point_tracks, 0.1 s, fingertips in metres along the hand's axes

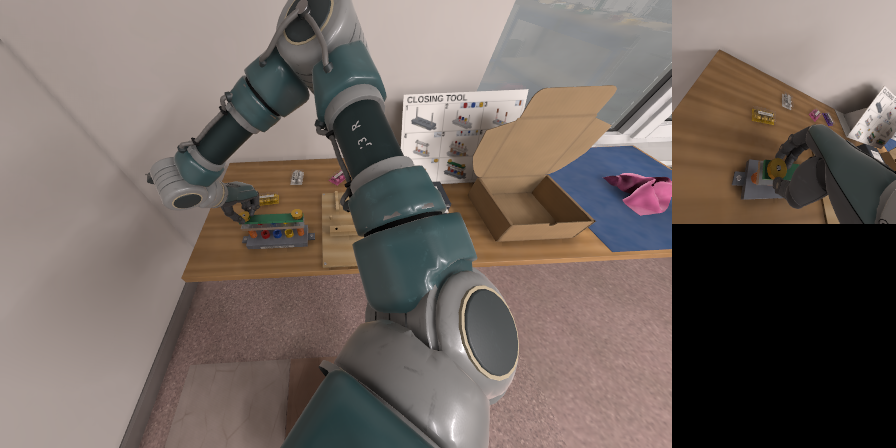R -247 -23 607, 1 64 77, 36 -72 60, 19, tips 13 30 124, 24 67 126, 6 62 124, -10 43 56, -22 42 51. Base. Head -54 50. Camera 569, -2 -63 -77
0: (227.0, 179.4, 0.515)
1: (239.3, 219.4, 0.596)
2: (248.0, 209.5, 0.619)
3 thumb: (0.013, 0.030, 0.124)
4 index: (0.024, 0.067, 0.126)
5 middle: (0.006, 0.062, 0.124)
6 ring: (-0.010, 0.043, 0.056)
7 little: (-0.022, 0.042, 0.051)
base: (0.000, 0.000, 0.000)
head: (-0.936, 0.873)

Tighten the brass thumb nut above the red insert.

0: (226.5, 179.4, 0.515)
1: (238.7, 219.6, 0.595)
2: (247.6, 209.5, 0.619)
3 thumb: (0.013, 0.029, 0.124)
5 middle: (0.006, 0.063, 0.124)
